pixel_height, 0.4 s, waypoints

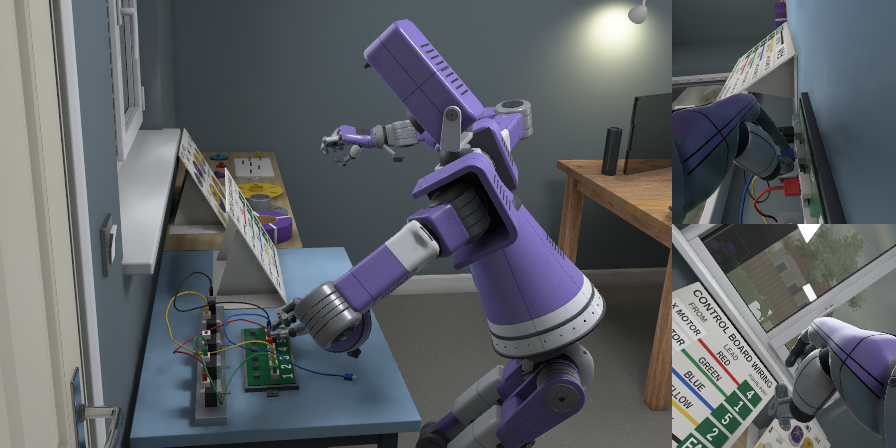R -5 508 2053, -68 70 23, -73 -62 -28, 14, tips 17 27 106, 17 67 108, 7 43 74, -10 40 66. L -121 803 1579, -89 46 -1, 14 24 -96, 2, tips 12 -36 124, 16 -60 125, 7 -45 62, -10 -43 56. Base. Camera 843, 1 32 95, 100 -3 0

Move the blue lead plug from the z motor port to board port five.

R328158334500500500501t499500500i500501500m500500500r500500500 L272332036494500498498t510476491i505526488m500500500r500500500 B500500500
